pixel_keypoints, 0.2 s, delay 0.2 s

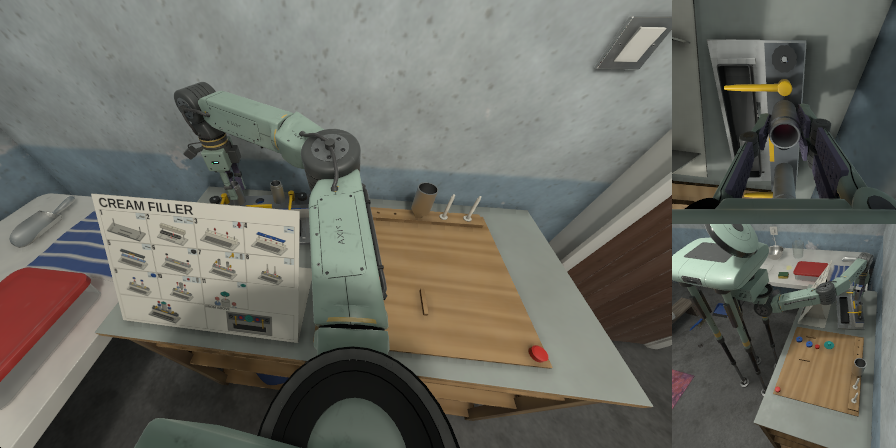R -303 -104 695, 0 67 74, -6 -74 67, 34. Base. Head 11 47. Camera 1340, 0 -68 -73

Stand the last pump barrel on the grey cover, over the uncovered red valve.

R386397514398457514402444505 B500500500
